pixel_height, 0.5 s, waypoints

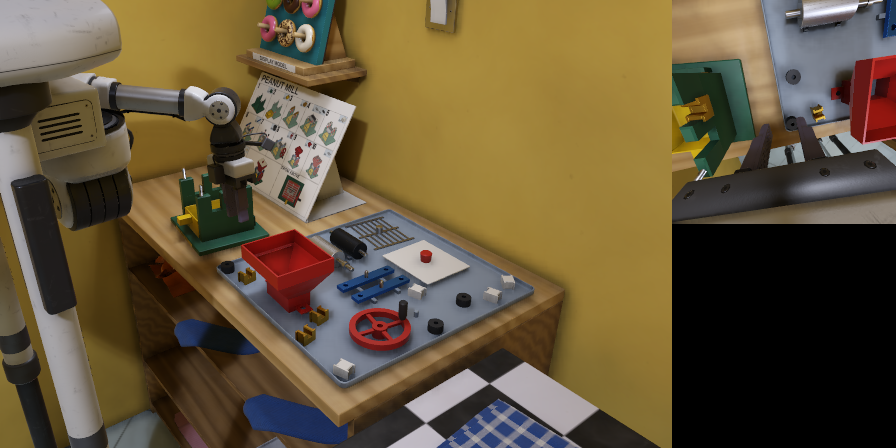R -202 576 1173, 8 99 -7, 63 -11 -77, 35. Base. Camera 693, 0 46 89, 100 -1 0

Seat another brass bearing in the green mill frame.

R241249072492488495500 B500500500
